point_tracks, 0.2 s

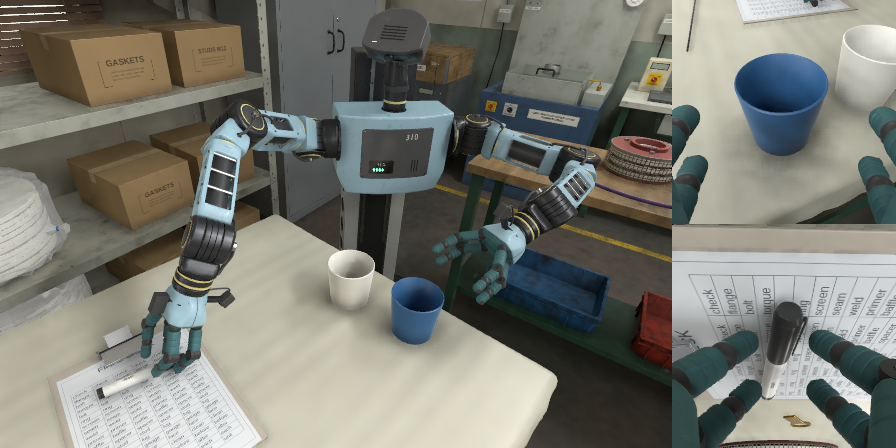R -289 224 643, -40 90 17, 67 41 -61, 30, tips 19 -23 131, 19 23 131, -19 23 131, -19 -23 131. L 235 91 730, -83 55 -8, -40 -50 77, 104, tips 19 60 131, 19 -60 131, -19 -60 131, -19 60 132. Camera 1355, 2 -84 -54
0: (186.1, 294.4, 0.623)
1: (156.3, 347.8, 0.659)
2: (168.2, 366.5, 0.628)
3: (0.019, -0.023, 0.131)
4: (0.019, 0.023, 0.131)
5: (-0.019, 0.023, 0.131)
6: (-0.019, -0.023, 0.131)
10: (509.0, 235.7, 0.740)
11: (438.8, 252.6, 0.778)
12: (481.5, 291.5, 0.682)
13: (0.019, 0.060, 0.131)
14: (0.019, -0.060, 0.131)
15: (-0.019, -0.060, 0.131)
16: (-0.019, 0.060, 0.132)

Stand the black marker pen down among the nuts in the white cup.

0: (186.9, 297.5, 0.627)
1: (157.0, 350.3, 0.663)
2: (169.1, 369.3, 0.632)
4: (0.019, 0.024, 0.132)
5: (-0.019, 0.024, 0.132)
6: (-0.019, -0.024, 0.132)
10: (509.0, 235.7, 0.740)
11: (438.8, 252.5, 0.778)
12: (481.5, 291.5, 0.683)
13: (0.019, 0.061, 0.131)
14: (0.019, -0.061, 0.132)
16: (-0.019, 0.060, 0.131)
